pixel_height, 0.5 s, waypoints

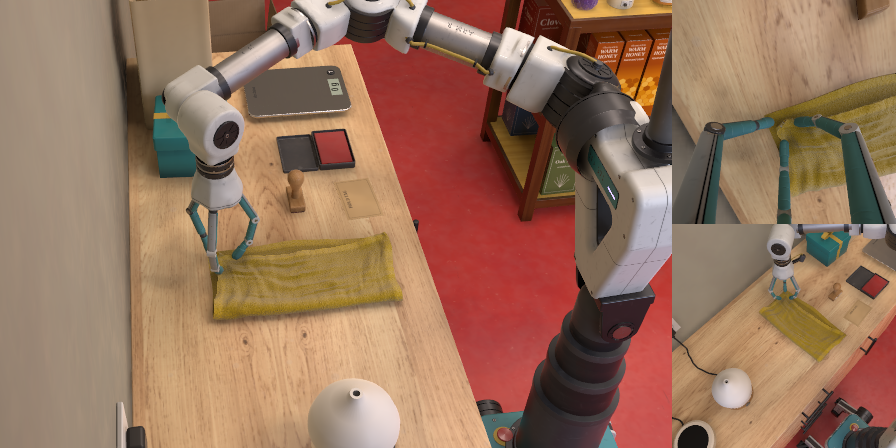R -154 1116 1085, 0 100 0, 80 0 -60, 35, tips 0 -24 200, 21 12 199, -20 12 200. Camera 1135, 3 69 73, 100 -4 0

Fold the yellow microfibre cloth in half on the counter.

R221257018500500500483t500510500i493496500m508495500
